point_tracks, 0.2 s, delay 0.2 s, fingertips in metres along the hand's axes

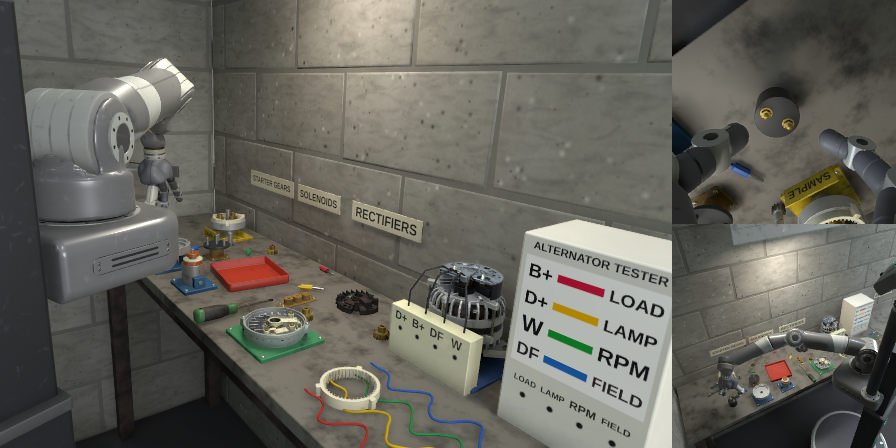R -532 -28 1471, -6 93 35, -6 -36 93, 63, tips 0 -44 170, 30 125 157, 0 42 172, -30 125 157. Base. Camera 472, 5 -96 -26
0: (155.5, 175.1, 1.428)
1: (154.4, 218.5, 1.432)
2: (162.2, 209.1, 1.510)
3 thumb: (0.000, -0.044, 0.170)
4 index: (0.030, 0.125, 0.157)
5 middle: (0.000, 0.042, 0.172)
6 ring: (-0.030, 0.125, 0.157)
base: (0.000, 0.000, 0.000)

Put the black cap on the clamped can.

0: (156.5, 178.8, 1.432)
1: (155.3, 222.1, 1.435)
2: (163.2, 212.4, 1.514)
3 thumb: (0.000, -0.045, 0.170)
4 index: (0.030, 0.124, 0.157)
